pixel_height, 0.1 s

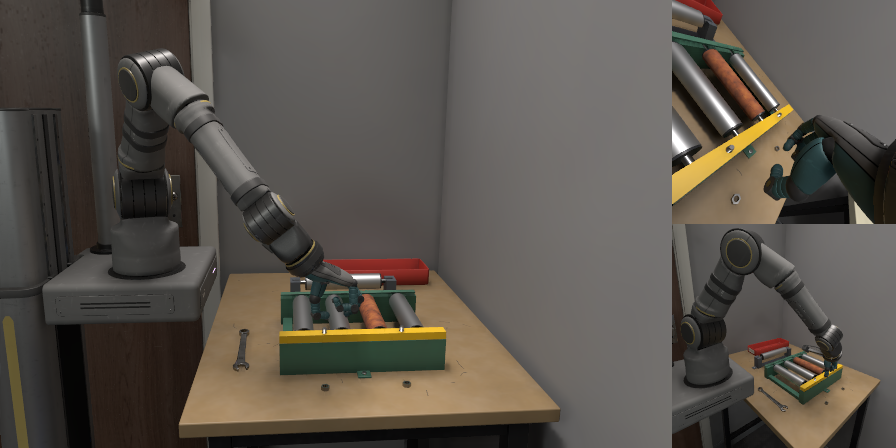R 5 347 858, 4 100 5, 96 -5 27, 13, tips 14 21 91, 14 58 92, 5 37 62. Base. Camera 465, 0 21 98, 100 -1 0

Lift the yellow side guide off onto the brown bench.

R342313124505547498500t500500500i500500500m500500500 B500500500
